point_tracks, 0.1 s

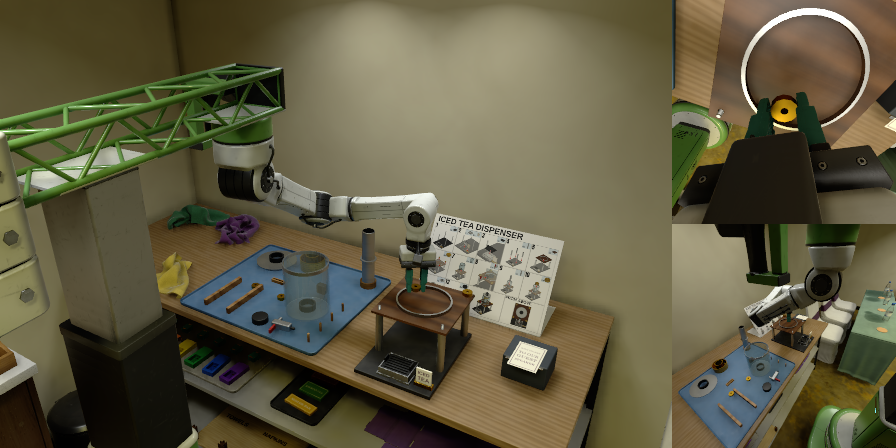R 227 177 1656, 1 91 42, 100 -3 4, 29. Base. Camera 1073, -2 -91 -42
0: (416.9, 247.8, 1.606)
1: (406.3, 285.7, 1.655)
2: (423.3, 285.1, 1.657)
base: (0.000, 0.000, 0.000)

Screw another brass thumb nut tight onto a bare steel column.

0: (426.8, 256.1, 1.562)
1: (421.3, 295.0, 1.610)
2: (428.2, 294.0, 1.614)
